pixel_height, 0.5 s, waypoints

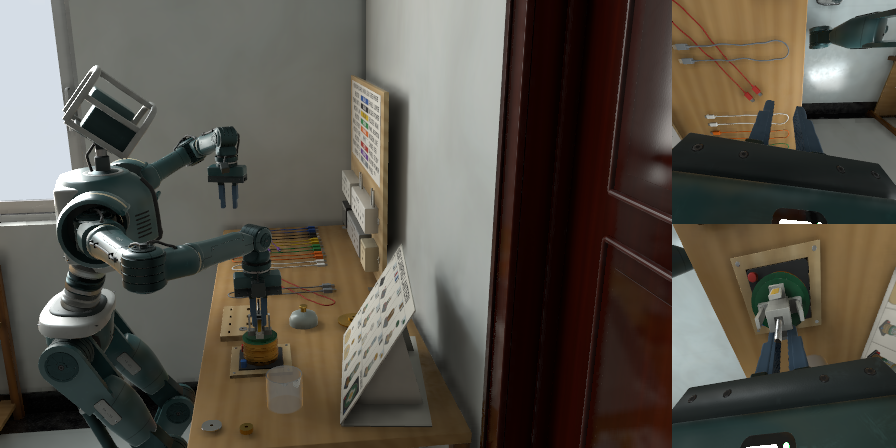R -193 680 1476, 0 100 0, 99 0 17, 11. L -335 524 1988, 0 100 0, -99 0 14, 27. Base. Camera 805, 0 29 96, 100 1 0

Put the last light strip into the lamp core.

R258319126500500500515 B500500500
